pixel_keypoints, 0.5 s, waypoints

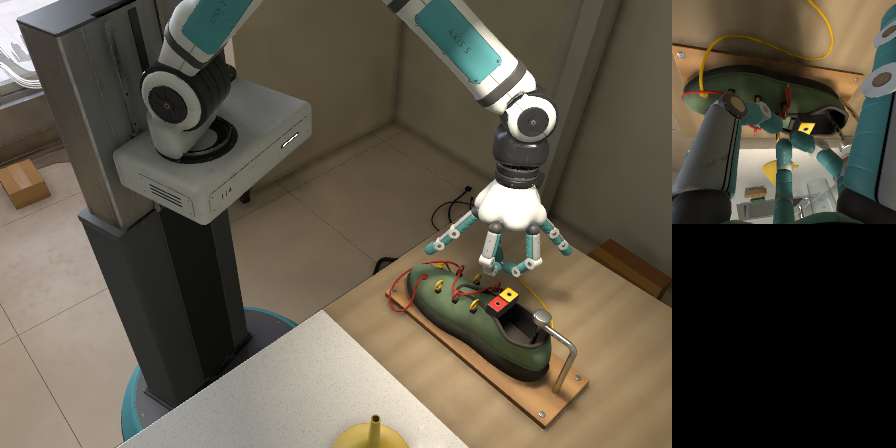R 257 68 926, -2 88 48, -4 48 -88, 16, tips 0 -16 132, 113 -37 129, 9 13 132, -9 13 133, -106 -34 136. Base. Camera 825, 0 -73 -69

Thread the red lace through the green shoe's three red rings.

R694465531663560511678577515t500500500i500500500m500500500r500500500l496499496 B500500500
